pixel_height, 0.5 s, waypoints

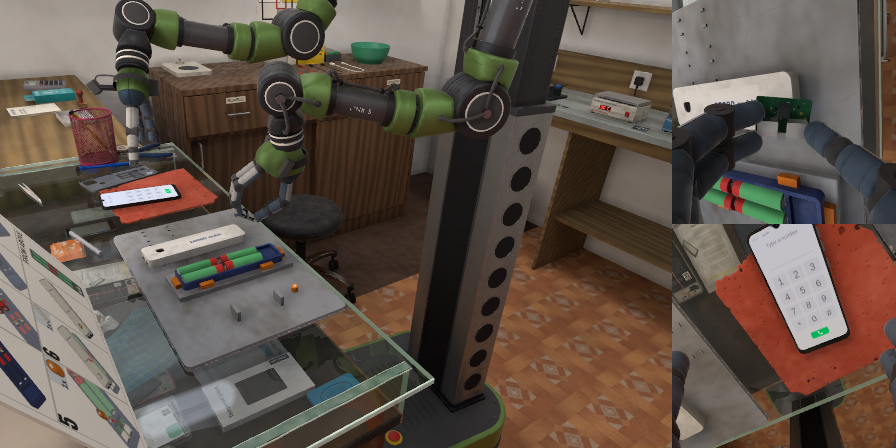R -383 354 964, -2 100 -2, -17 2 99, 126, tips 0 -75 146, 12 74 147, -12 74 147. L -141 420 823, -51 86 -8, 81 51 31, 27, tips 0 22 145, 12 -21 146, -12 -22 147. Base. Camera 488, 2 47 88, 100 -5 0

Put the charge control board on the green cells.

R140144134 L258219067558389505485t500494499i500505498m500505499 B500500500
